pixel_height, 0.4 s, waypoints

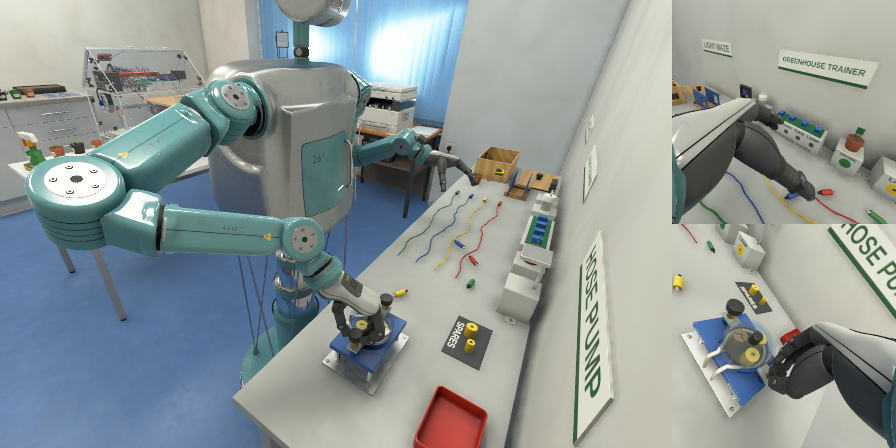R 53 463 410, -1 100 0, 97 1 -25, 20, tips 16 30 124, 24 65 126, 6 65 125. L 403 373 933, 33 63 -70, -93 11 -34, 96, tips 15 12 123, 21 -106 124, 4 -106 125. Base. Camera 575, 2 49 87, 100 -4 0

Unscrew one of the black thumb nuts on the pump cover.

R354332112501433500485t501514496i499490497m500494498 L458184202 B500500500
